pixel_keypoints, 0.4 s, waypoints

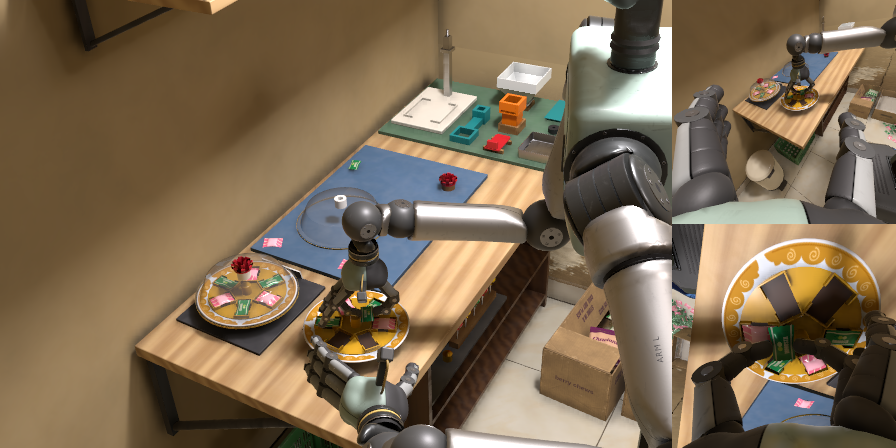R 63 186 1748, 6 82 57, -100 5 4, 20, tips 0 -21 129, 23 90 138, 0 17 131, -23 90 139. L 40 205 1241, -11 -37 92, 97 16 18, 126, tips 0 76 145, 23 -74 147, 0 -74 147, -23 -74 147. Camera 1230, -8 -82 -57

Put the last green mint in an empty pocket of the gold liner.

R528590490535657492524662487t500503499i500500500m500496499r500500500 L539776500573716500477697500
